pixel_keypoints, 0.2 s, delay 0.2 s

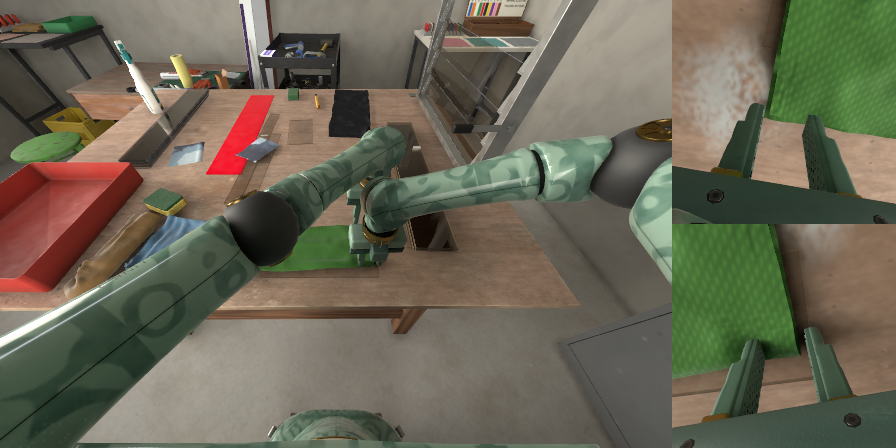R 82 87 552, -2 60 80, 100 -3 5, 34. L 74 -12 607, -7 65 75, -100 -1 -8, 32. Base. Head 0 50. Camera 498, 0 -64 -77

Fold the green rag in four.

R539512503523554503540553502 L535439501
